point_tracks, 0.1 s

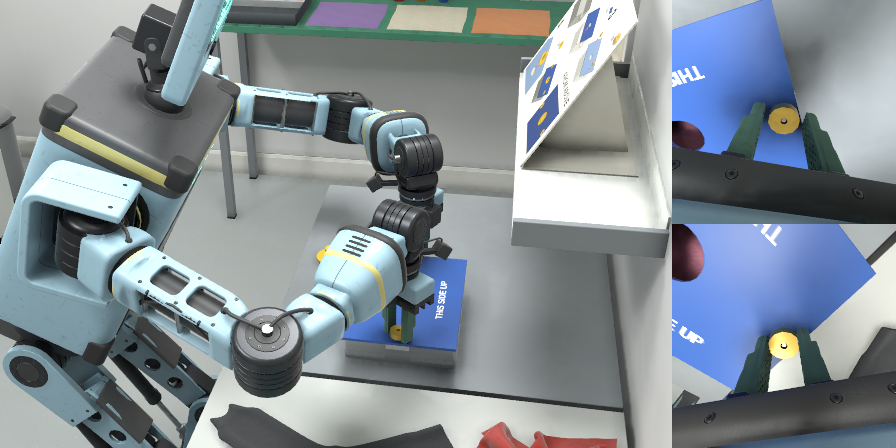R 105 178 1493, 2 85 53, 70 37 -62, 27. L 149 54 1685, 2 85 53, 63 -42 65, 40. Base. Camera 1041, -2 -84 -53
0: (398.6, 270.5, 1.429)
1: (387.2, 322.8, 1.508)
2: (408.1, 335.3, 1.479)
10: (415.9, 197.1, 1.621)
11: (422.7, 244.7, 1.704)
12: (404.7, 258.7, 1.665)
base: (0.000, 0.000, 0.000)

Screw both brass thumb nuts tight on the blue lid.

0: (398.6, 270.5, 1.429)
1: (388.5, 323.6, 1.506)
2: (406.8, 334.5, 1.480)
10: (415.8, 197.1, 1.621)
11: (422.2, 245.2, 1.703)
12: (405.2, 258.3, 1.666)
